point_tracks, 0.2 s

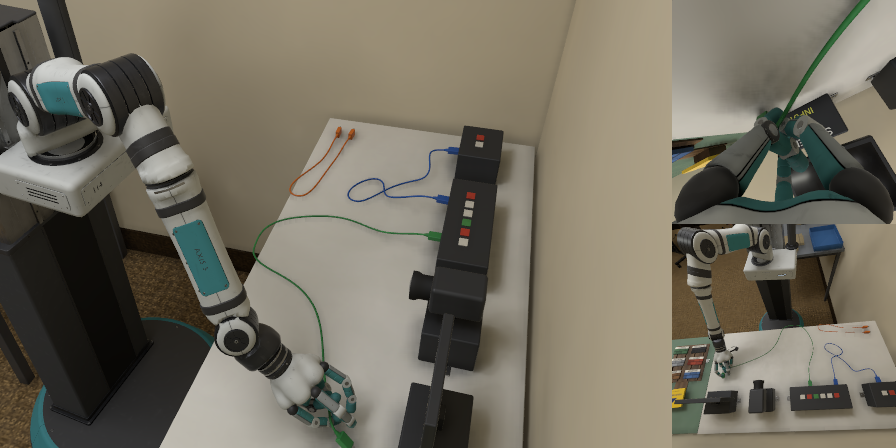R 7 339 1097, 68 66 33, 70 -44 -56, 39, tips 0 28 100, -11 5 134, 12 17 147, -20 28 147, -2 -10 144. Base. Camera 1012, 0 -75 -66
0: (291.6, 374.7, 1.058)
1: (327.3, 418.4, 1.113)
2: (350.9, 409.4, 1.080)
3: (0.000, 0.028, 0.100)
4: (-0.011, 0.005, 0.134)
5: (0.012, 0.017, 0.147)
6: (-0.020, 0.028, 0.147)
7: (-0.002, -0.010, 0.144)
base: (0.000, 0.000, 0.000)

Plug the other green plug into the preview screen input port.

0: (289.9, 373.6, 1.060)
1: (322.6, 417.7, 1.118)
2: (347.0, 410.4, 1.085)
4: (-0.011, 0.006, 0.134)
5: (0.012, 0.017, 0.146)
6: (-0.020, 0.027, 0.146)
7: (-0.002, -0.010, 0.145)
